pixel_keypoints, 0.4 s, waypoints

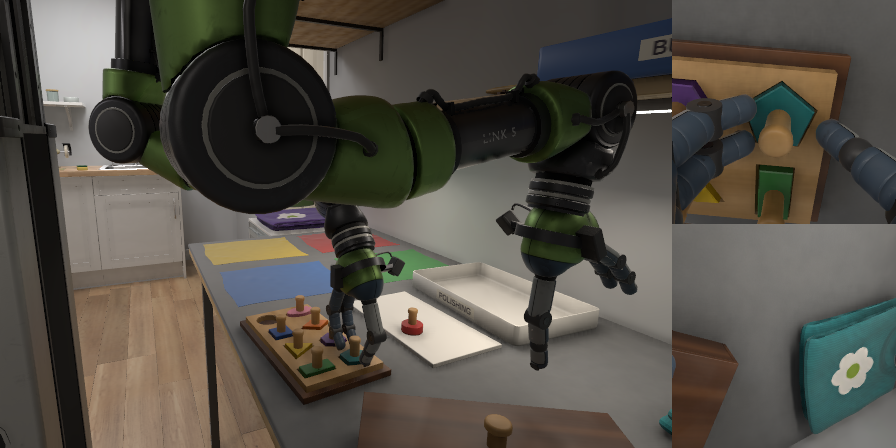R 286 108 487, 42 82 38, 80 -54 28, 126, tips 0 -75 146, 12 74 147, -12 74 147. L 29 183 625, -2 97 24, 49 22 -84, 35, tips 0 28 146, 12 -24 147, -12 -24 146. Base. Camera 1147, 1 -98 -20

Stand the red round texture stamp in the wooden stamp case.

R719512500 L521567500527691503510669497t500496500i500501500m500501500
